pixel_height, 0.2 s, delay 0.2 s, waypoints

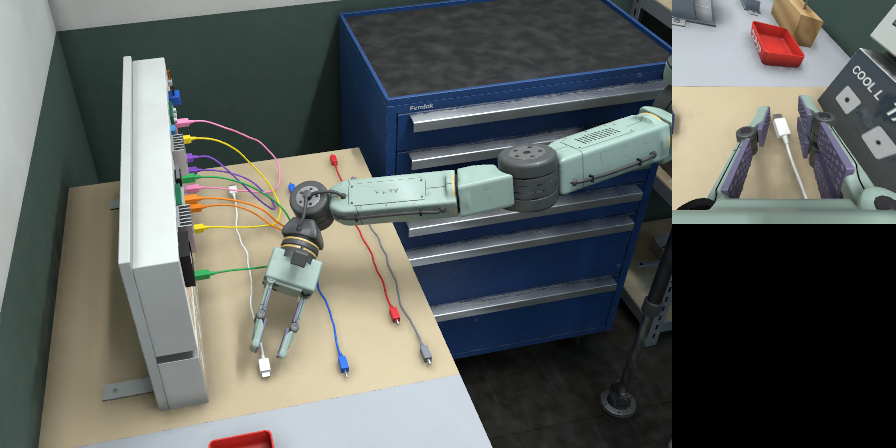R -127 870 799, -27 44 -85, -94 -32 13, 31. Base. Camera 914, -2 62 78, 100 3 0

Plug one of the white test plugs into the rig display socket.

R266351023500500499500 B500500500
